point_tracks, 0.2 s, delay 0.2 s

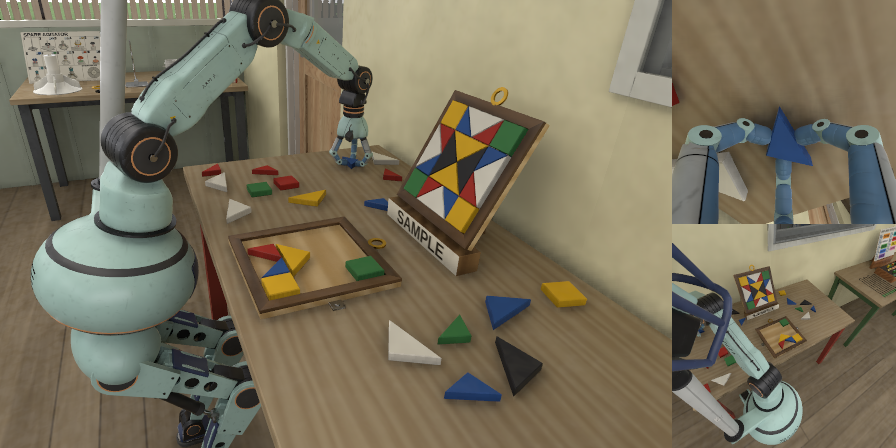R 47 -179 1410, -2 88 48, -78 -31 54, 28, tips 0 -22 132, 19 10 131, -20 11 132. Base. Camera 1323, 2 -88 -47
0: (352.1, 124.3, 1.353)
1: (357.0, 165.4, 1.397)
2: (344.2, 161.5, 1.423)
3: (0.000, -0.022, 0.132)
4: (0.019, 0.010, 0.131)
5: (-0.020, 0.011, 0.132)
base: (0.000, 0.000, 0.000)

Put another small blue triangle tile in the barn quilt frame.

0: (352.5, 114.3, 1.333)
1: (355.2, 155.8, 1.381)
2: (346.5, 153.0, 1.400)
3: (0.000, -0.019, 0.130)
4: (0.012, 0.007, 0.128)
5: (-0.013, 0.008, 0.128)
